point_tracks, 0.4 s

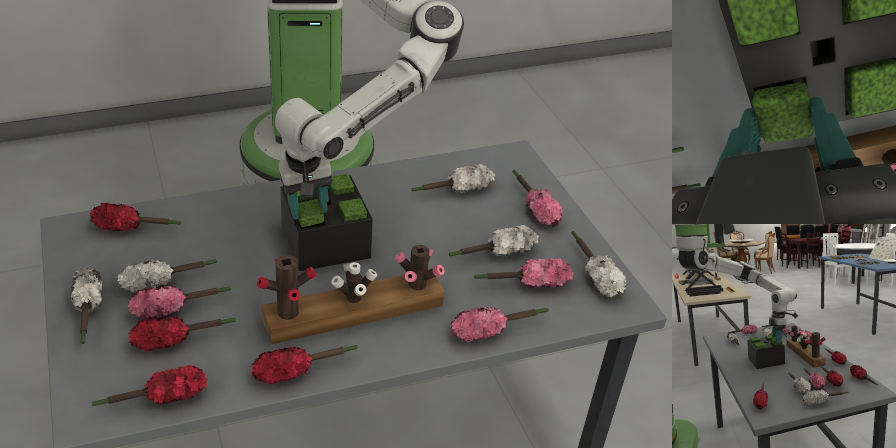R -56 -34 1872, 5 70 71, 96 -23 16, 49. Base. Camera 2005, 1 -77 -63
0: (303.4, 162.9, 1.786)
1: (291.4, 210.4, 1.867)
2: (324.1, 202.7, 1.877)
base: (0.000, 0.000, 0.000)

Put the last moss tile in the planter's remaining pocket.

0: (306.9, 164.0, 1.800)
1: (292.7, 213.3, 1.872)
2: (324.0, 207.3, 1.886)
